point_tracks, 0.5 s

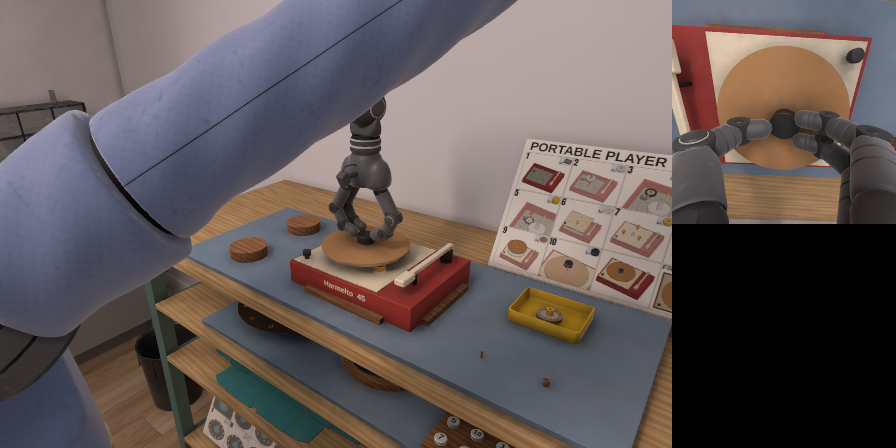R 62 22 966, 3 92 39, -75 -24 62, 26, tips 0 -26 160, 15 22 160, -15 22 160. Base. Camera 506, -3 -92 -39
0: (364.7, 178.7, 0.920)
1: (373.5, 236.5, 0.952)
2: (356.3, 231.0, 0.980)
3: (0.000, -0.026, 0.160)
4: (0.015, 0.022, 0.160)
5: (-0.015, 0.022, 0.160)
base: (0.000, 0.000, 0.000)

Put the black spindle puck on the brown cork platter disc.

0: (364.8, 179.9, 0.921)
1: (370.8, 236.7, 0.958)
2: (359.1, 233.0, 0.977)
3: (0.000, -0.010, 0.151)
4: (0.015, 0.011, 0.155)
5: (-0.015, 0.008, 0.154)
